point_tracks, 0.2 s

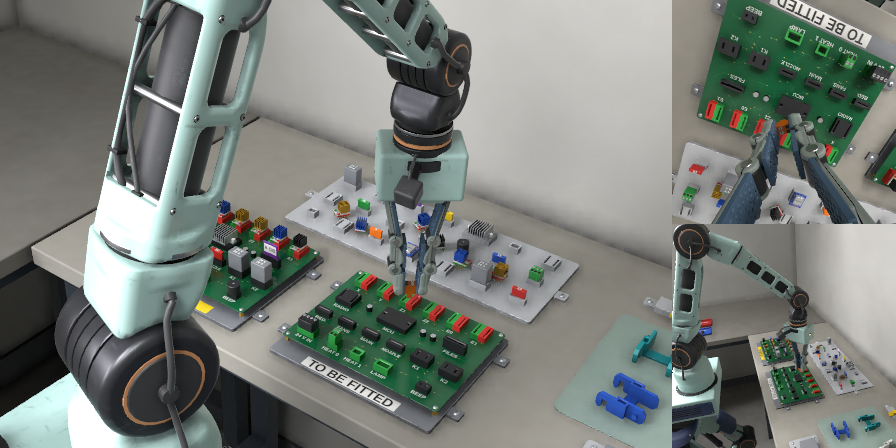R 89 61 1118, -2 83 56, -100 0 -4, 14. Base. Camera 749, 3 -83 -55
0: (417.0, 188.9, 1.050)
1: (423.8, 274.5, 1.119)
2: (395.6, 274.5, 1.117)
base: (0.000, 0.000, 0.000)

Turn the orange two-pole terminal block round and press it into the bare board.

0: (397.2, 201.5, 1.030)
1: (401.9, 286.1, 1.101)
2: (380.0, 290.8, 1.093)
